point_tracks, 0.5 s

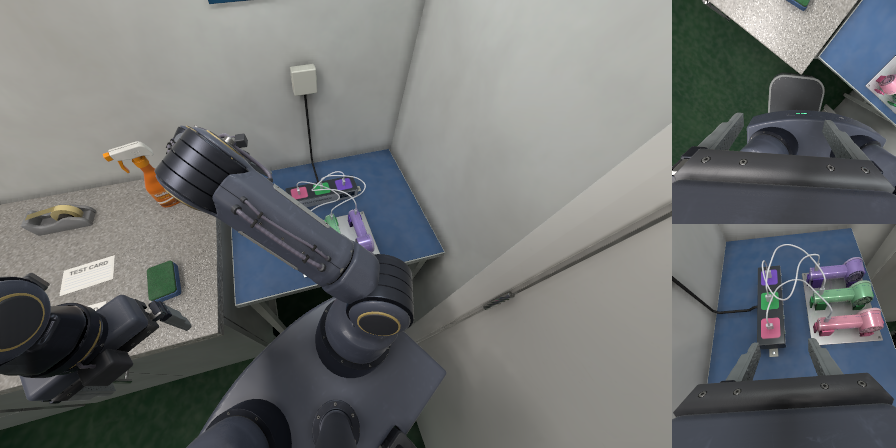R -199 -124 755, 63 26 73, 26 82 -51, 66. L -286 195 384, 0 54 84, 69 -61 39, 110. Base. Head -45 58. Camera 738, 0 -53 -85
0: (229.7, 163.8, 0.667)
1: (265.8, 170.8, 0.777)
2: (269.5, 192.1, 0.733)
10: (77.1, 340.9, 0.283)
11: (184.8, 320.0, 0.409)
12: (99.6, 389.6, 0.359)
base: (0.000, 0.000, 0.000)
head: (-0.785, 1.008)

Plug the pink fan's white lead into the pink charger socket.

0: (221.7, 150.7, 0.605)
1: (255.2, 164.3, 0.728)
2: (258.6, 190.8, 0.677)
10: (77.1, 340.5, 0.283)
11: (184.8, 319.6, 0.410)
12: (99.7, 389.2, 0.359)
head: (-0.783, 1.006)
